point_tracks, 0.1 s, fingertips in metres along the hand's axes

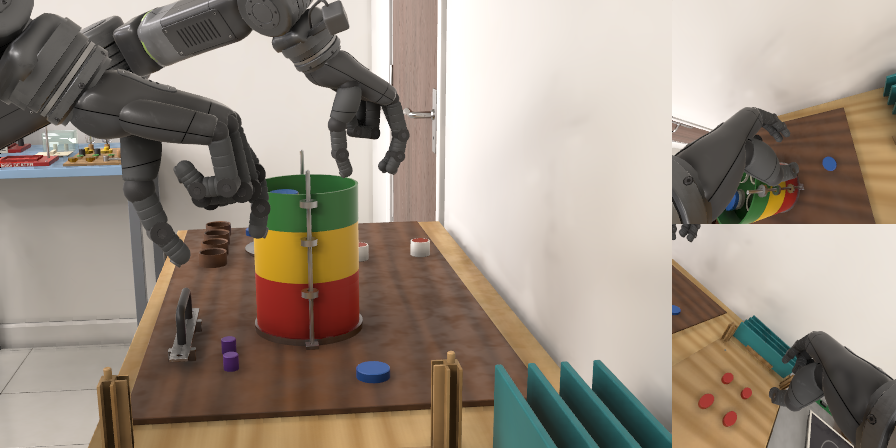R -87 7 633, 27 92 29, 93 -32 17, 28, tips 15 17 124, 15 77 126, 7 44 74, -10 40 66, -22 39 59. L 37 -72 1034, 1 98 21, -88 11 -46, 42, tips 15 -18 124, 24 -76 126, 6 -76 125, -10 -40 66, -21 -39 59. Base. Camera 456, -2 -97 -24
0: (162.7, 74.1, 0.598)
1: (184.4, 243.7, 0.629)
2: (247.0, 222.3, 0.637)
3 thumb: (0.015, 0.017, 0.124)
4 index: (0.015, 0.077, 0.126)
5 middle: (0.007, 0.044, 0.074)
6 ring: (-0.010, 0.040, 0.066)
7 little: (-0.022, 0.039, 0.059)
10: (365.4, 60.7, 1.008)
11: (343.3, 164.8, 1.020)
12: (388.3, 160.6, 1.048)
13 thumb: (0.015, -0.018, 0.124)
14 index: (0.024, -0.076, 0.126)
15 middle: (0.006, -0.076, 0.125)
16 ring: (-0.010, -0.040, 0.066)
17 little: (-0.021, -0.039, 0.059)
base: (0.000, 0.000, 0.000)

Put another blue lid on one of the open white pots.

0: (163.2, 73.3, 0.600)
1: (184.5, 242.7, 0.630)
2: (247.5, 221.1, 0.639)
7 little: (-0.021, 0.039, 0.059)
10: (370.1, 107.2, 1.013)
11: (348.1, 210.3, 1.026)
12: (393.8, 204.8, 1.052)
13 thumb: (0.015, -0.019, 0.124)
15 middle: (0.006, -0.075, 0.125)
16 ring: (-0.010, -0.040, 0.065)
17 little: (-0.021, -0.039, 0.060)
